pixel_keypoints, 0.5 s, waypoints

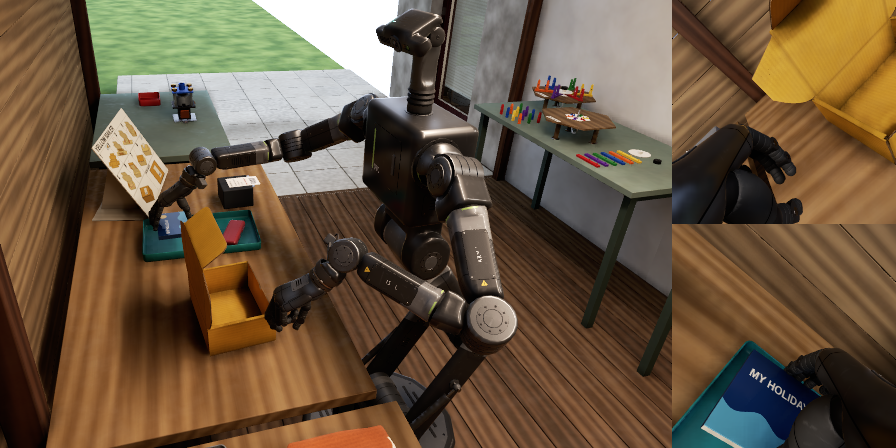R -506 0 1695, -5 87 48, -94 12 -31, 91, tips 16 -4 125, 21 102 125, 4 101 126, -13 101 121, -28 97 106. L -107 220 1196, -14 87 47, 98 5 20, 22, tips 15 -28 125, 24 -65 125, 7 -65 125, -10 -40 66, -21 -39 59. Base. Camera 1728, 5 -87 -48

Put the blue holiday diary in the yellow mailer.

R358449438377501440344507441t499521501i500487502m500495501r500495501l501499501 L456580500462647500440647499t500500500i500500500m500501500r500500500l500500500 B500500500
